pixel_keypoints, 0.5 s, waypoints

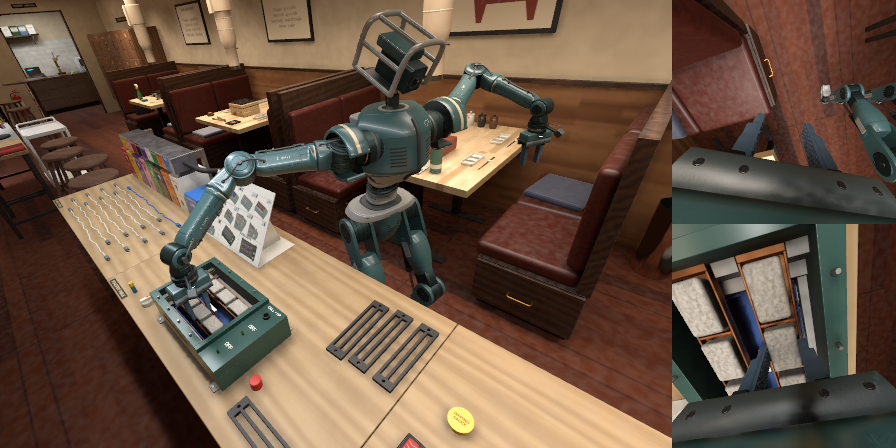R -407 259 996, 9 84 54, -69 44 -57, 39. L 774 -253 1329, 9 83 54, -95 23 -19, 52. Base. Camera 814, -9 -84 -54

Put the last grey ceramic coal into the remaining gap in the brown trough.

R351583500375617503353638496 L698360500 B500500500
